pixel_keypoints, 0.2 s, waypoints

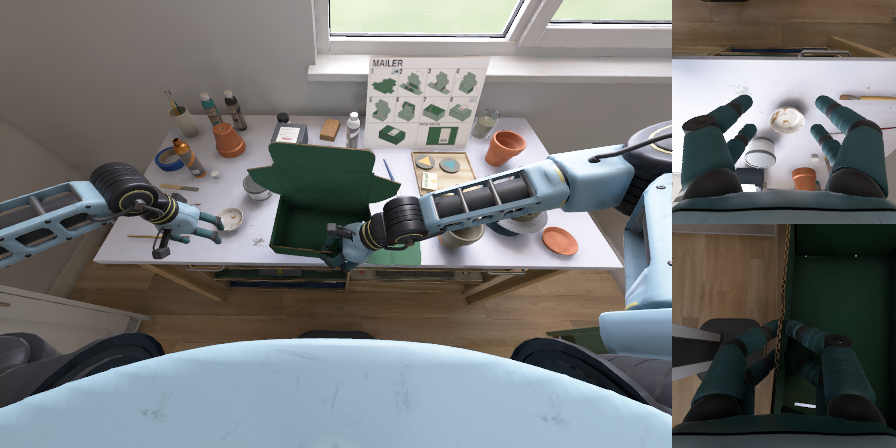R -12 76 545, -60 37 71, 1 -89 46, 0, tips 18 -6 131, 19 6 129, -19 6 127, -19 -7 131. L -340 24 570, 1 36 93, -100 -1 1, 65, tips 18 40 131, 19 -41 131, -19 -41 131, -19 40 131. Base. Head 1 60. Camera 1393, 0 -50 -86

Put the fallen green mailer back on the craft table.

R527525540494556532494544532t500521488i500465473m500474482r500534475 L334484501349512500384513500t500500500i500499500m500500500r500500500 B500500500
